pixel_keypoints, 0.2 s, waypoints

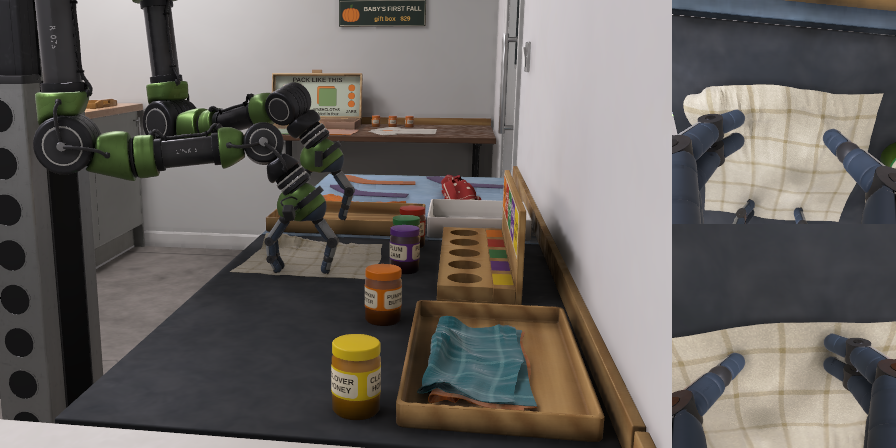R -64 75 1437, -1 98 22, -98 -5 17, 72, tips 0 -45 146, 12 44 147, -12 44 147. L -30 -26 1614, -1 98 22, 99 5 -16, 72, tips 0 45 146, 12 -43 147, -12 -44 146. Base. Camera 399, 0 -98 -21

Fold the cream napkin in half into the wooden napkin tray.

R463469492489565492438560492t500499500i500500500m500500500 L484407493507494492460491493t500500500i500499500m500500500 B500500500
